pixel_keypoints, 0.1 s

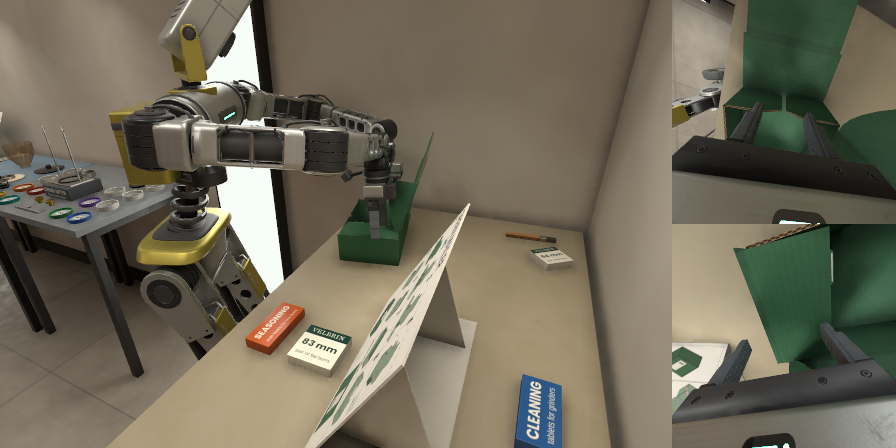R 112 8 999, 7 95 29, 28 -30 91, 97. L 148 -81 1207, 4 90 43, 95 9 -28, 56. Base. Camera 548, -4 -90 -43

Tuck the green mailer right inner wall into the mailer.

R540446490539525510546498498 L546411505556467506535465503 B500500500
